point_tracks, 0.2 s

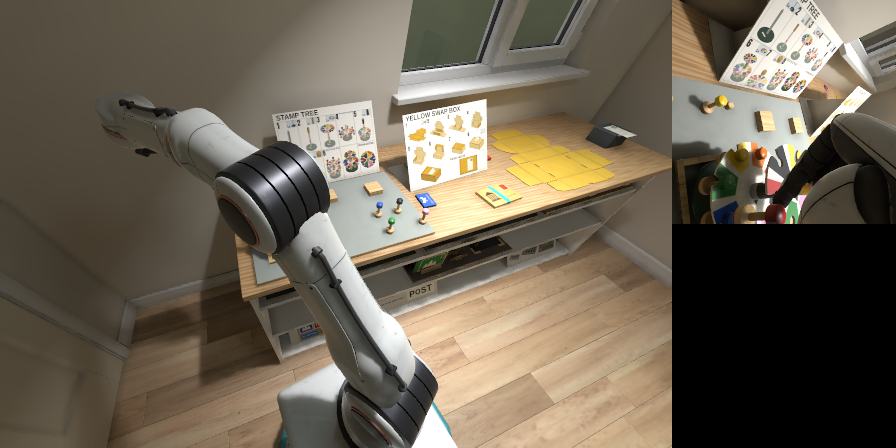R -241 -71 704, 36 80 48, 55 -60 58, 7, tips 21 46 176, 23 84 178, 9 64 89, -14 61 79, -31 59 72. Camera 688, 0 -69 -72
0: (221.7, 156.2, 0.646)
1: (242.9, 199.6, 0.696)
2: (250.3, 194.3, 0.712)
3: (0.021, 0.046, 0.176)
4: (0.023, 0.084, 0.178)
5: (0.009, 0.064, 0.089)
6: (-0.014, 0.061, 0.079)
7: (-0.031, 0.059, 0.072)

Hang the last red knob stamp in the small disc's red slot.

0: (223.2, 154.0, 0.652)
1: (245.1, 196.3, 0.706)
2: (250.4, 192.4, 0.717)
3: (0.023, 0.063, 0.171)
4: (0.025, 0.065, 0.172)
5: (0.009, 0.063, 0.089)
7: (-0.030, 0.059, 0.073)
